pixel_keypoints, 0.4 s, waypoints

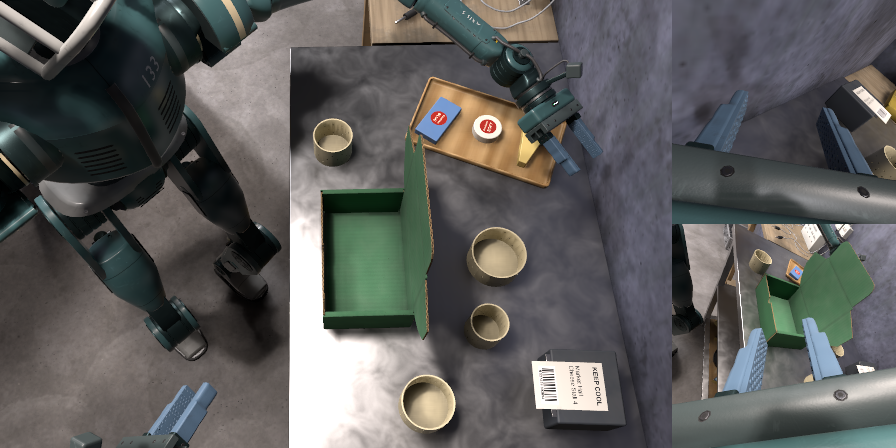R -175 214 785, 39 -63 67, 72 -25 -65, 35. L 435 -115 1113, 58 81 -9, -73 47 -50, 66. Base. Camera 1971, 1 -41 -91

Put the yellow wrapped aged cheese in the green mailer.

R274891497334779472366813483 L712289497714397542755367510 B500500500
